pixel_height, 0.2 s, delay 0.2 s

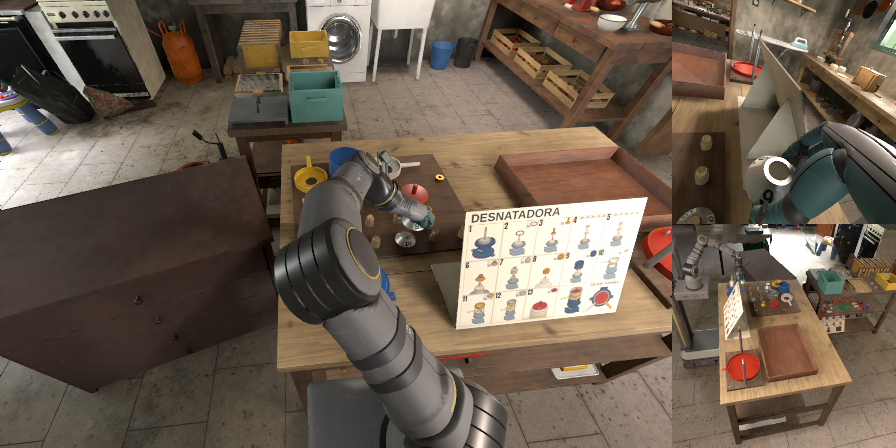R 185 535 482, 25 90 37, 85 -1 -53, 38, tips 12 5 105, 12 73 106, 5 37 60. Base. Head -6 49. Camera 741, 0 75 66, 100 0 0

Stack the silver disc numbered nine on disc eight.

R382242217499501500485t500502501i500497500m500500500 B500500500
